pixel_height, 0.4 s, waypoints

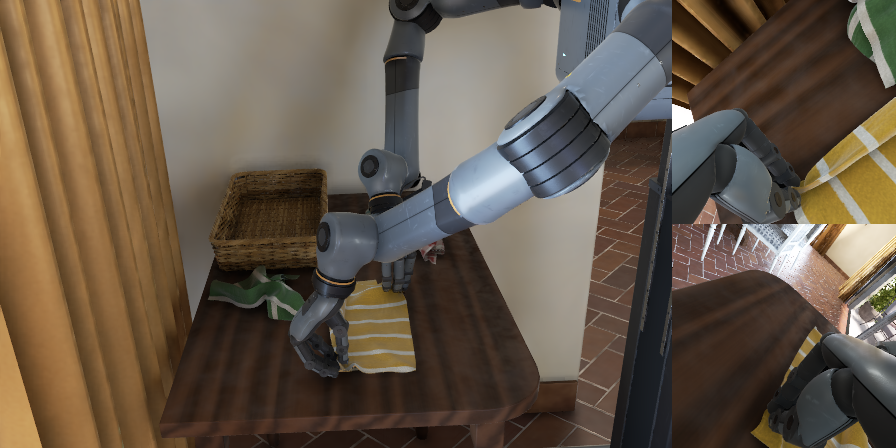R 97 615 1120, 0 100 -1, 12 -1 -99, 0, tips 16 35 123, 23 44 123, 6 47 125, -13 47 121. L -30 626 902, 37 93 1, 93 -37 2, 0, tips 16 -32 123, 23 -46 123, 6 -46 124, -13 -48 121. Base. Camera 648, -2 40 92, 100 4 0

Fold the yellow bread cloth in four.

R396275048500499500500t502516494i499492496m500494497r500501500 L332358021t503481494i499510496m500504497r500500500 B500500500
